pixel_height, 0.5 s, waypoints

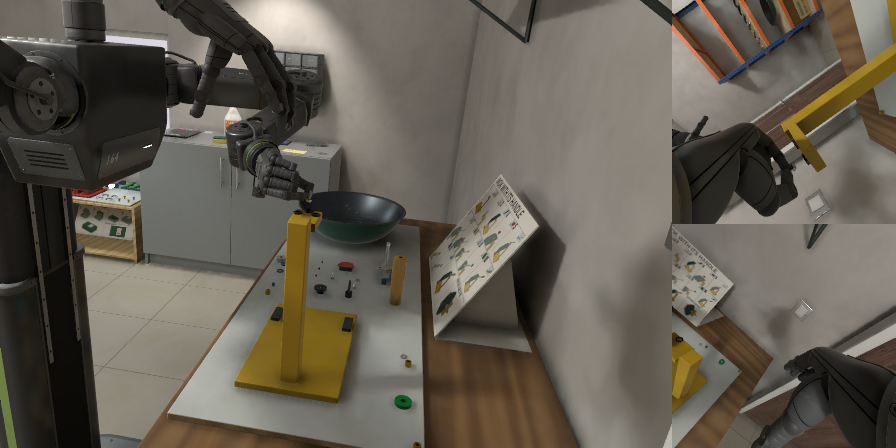R -96 74 546, 0 100 0, 99 0 -15, 81, tips 13 -10 103, 18 89 104, 3 90 105, -11 90 102, -24 88 86. L -21 219 755, 93 16 -33, 34 0 94, 0, tips 15 -31 91, 16 -44 92, 5 -38 54, -8 -35 49, -18 -34 44. Base. Camera 538, 3 33 94, 100 -8 0

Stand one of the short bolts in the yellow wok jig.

R240112464500500500500 L309198311491499479501t501495498i501504498m500500500r500501501l500500500 B500500500
